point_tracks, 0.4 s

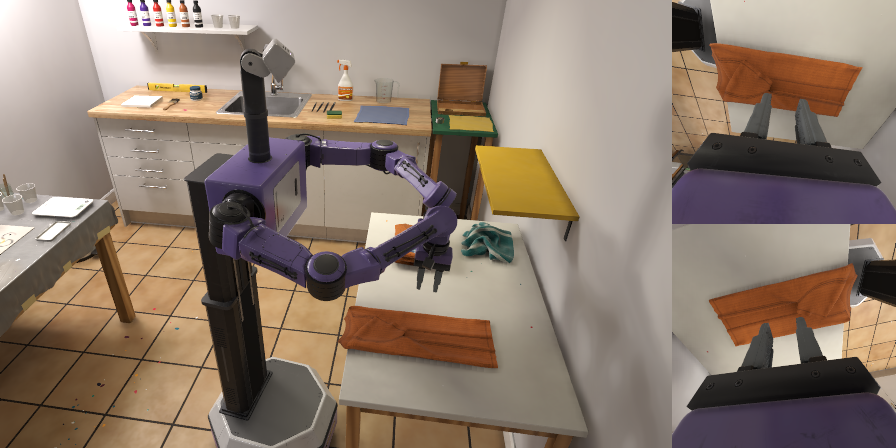R 255 170 1285, -5 85 53, -98 -15 14, 34. L 279 103 1396, -5 84 54, 98 15 -14, 36. Base. Camera 1094, 0 -85 -53
0: (433.6, 248.5, 1.222)
1: (436.3, 285.4, 1.281)
2: (416.6, 282.2, 1.288)
10: (433.3, 223.6, 1.332)
11: (436.2, 258.4, 1.392)
12: (417.8, 255.5, 1.400)
base: (0.000, 0.000, 0.000)

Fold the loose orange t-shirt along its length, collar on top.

0: (434.5, 250.3, 1.219)
1: (437.2, 287.0, 1.279)
2: (417.5, 283.6, 1.286)
10: (434.8, 224.9, 1.330)
11: (437.4, 259.6, 1.390)
12: (418.9, 256.7, 1.398)
base: (0.069, 0.000, 0.010)
